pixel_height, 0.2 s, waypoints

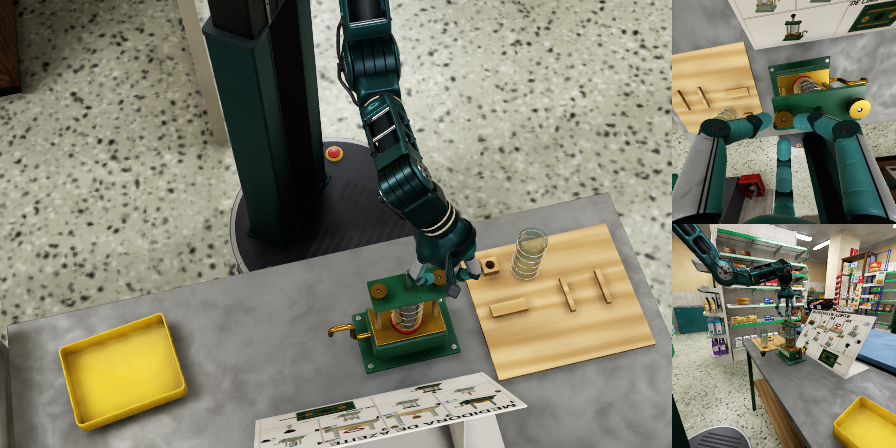R 118 1417 687, 0 100 1, -90 -1 44, 29, tips 0 -25 151, 19 11 150, -19 11 150. Base. Camera 1668, -3 88 48, 100 4 0

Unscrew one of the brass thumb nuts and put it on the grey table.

R439275229499500500511t500497501i507503503m493504503 B500500500
